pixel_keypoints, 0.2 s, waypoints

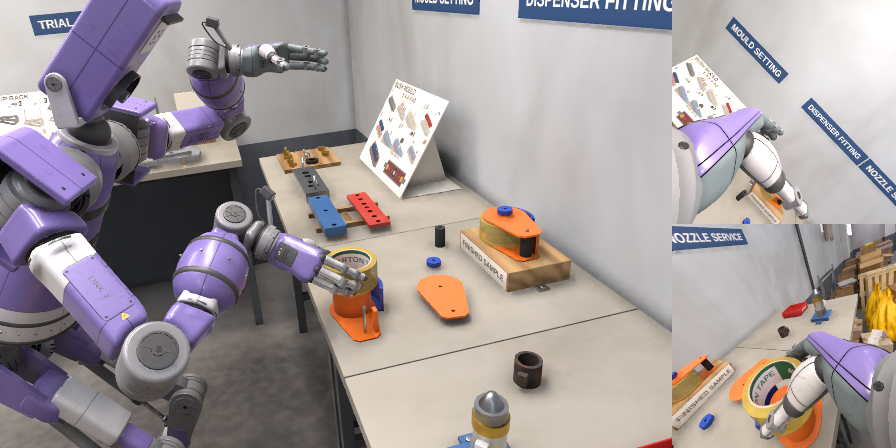R 16 81 988, 77 29 57, 47 34 -81, 94, tips 15 -9 124, 21 101 125, 4 99 126, -12 96 122. L -65 -337 1087, 79 35 -51, -62 39 -68, 96, tips 15 12 123, 21 -106 124, 4 -106 125, -13 -107 122. Camera 1390, -8 -90 -42

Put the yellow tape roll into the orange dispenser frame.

R455557514495563506521595518t502536503i499477503m501488500r500499500 L426240500
